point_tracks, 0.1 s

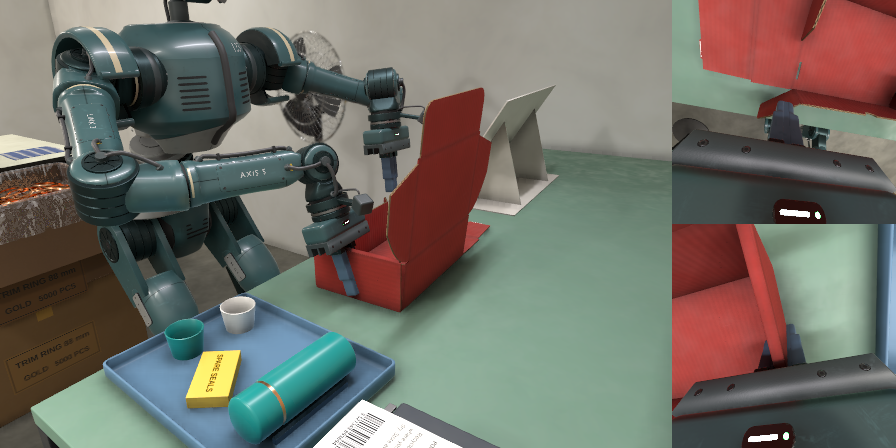R 30 101 800, 31 94 15, -59 31 -75, 9. L 117 -80 1027, 11 97 22, -60 24 -76, 0. Base. Camera 401, -3 -94 -35
0: (331.1, 215.8, 0.782)
1: (358.4, 281.1, 0.810)
2: (348.5, 288.1, 0.789)
10: (385.0, 127.6, 1.002)
11: (387.8, 185.9, 1.020)
12: (392.7, 184.2, 1.035)
base: (0.000, 0.000, 0.000)

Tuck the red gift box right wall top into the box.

0: (320.5, 224.8, 0.764)
1: (347.8, 292.5, 0.787)
2: (340.4, 297.7, 0.773)
10: (367.1, 130.0, 1.006)
11: (369.5, 188.2, 1.022)
12: (374.8, 186.7, 1.037)
